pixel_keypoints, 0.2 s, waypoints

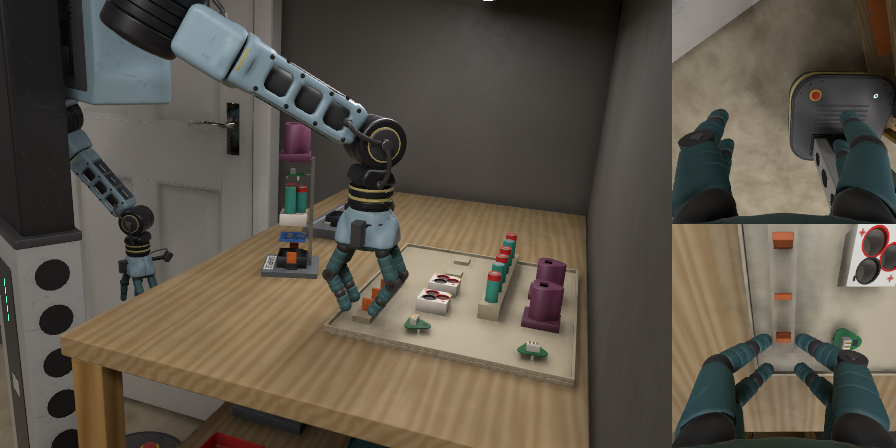R 39 105 832, -4 96 27, 93 14 -34, 24, tips 19 -20 131, 19 20 131, -19 20 131, -19 -20 131. L -503 203 1541, -5 96 27, 64 24 -73, 112, tips 19 66 131, 19 -66 131, -19 -66 131, -19 66 131. Base. Camera 1224, 5 -96 -27

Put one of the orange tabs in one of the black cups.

R532490501515611499538617503t500506500i500496500m500496500r500504500 L303550500r500500500 B500500500
